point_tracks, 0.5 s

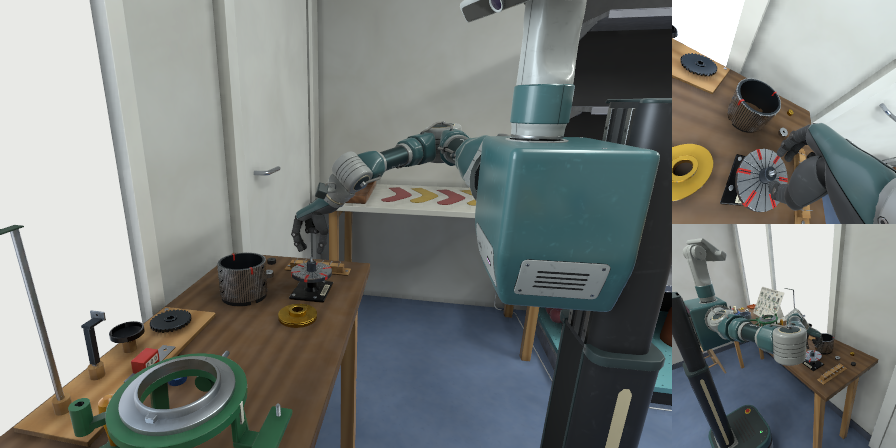R -63 58 987, 0 96 29, -87 -15 47, 36, tips 15 21 124, 23 72 126, 6 72 125, -10 40 66, -21 39 60. Base. Camera 469, 0 -96 -29
0: (309.1, 199.3, 0.952)
1: (319.3, 248.1, 0.974)
2: (300.5, 244.2, 1.001)
3: (0.015, 0.021, 0.124)
4: (0.023, 0.072, 0.126)
5: (0.006, 0.072, 0.125)
6: (-0.010, 0.040, 0.066)
7: (-0.021, 0.039, 0.060)
base: (0.000, 0.000, 0.000)

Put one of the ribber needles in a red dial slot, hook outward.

0: (309.0, 198.4, 0.951)
1: (321.0, 247.6, 0.971)
2: (298.8, 243.1, 1.002)
3: (0.015, 0.007, 0.126)
4: (0.021, 0.088, 0.127)
5: (0.005, 0.057, 0.113)
6: (-0.010, 0.041, 0.065)
7: (-0.021, 0.039, 0.059)
